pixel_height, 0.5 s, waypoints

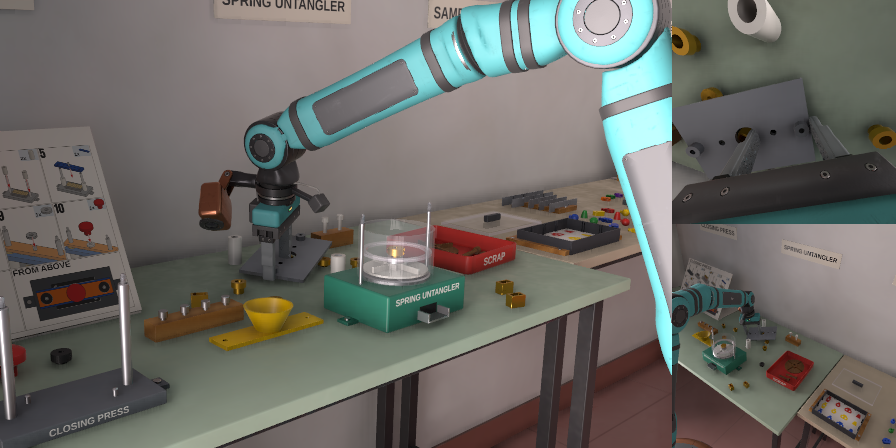R -96 373 1297, -1 98 18, -28 17 -94, 67. Camera 396, 0 23 97, 100 -2 0

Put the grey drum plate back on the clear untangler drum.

R282208122494508500490
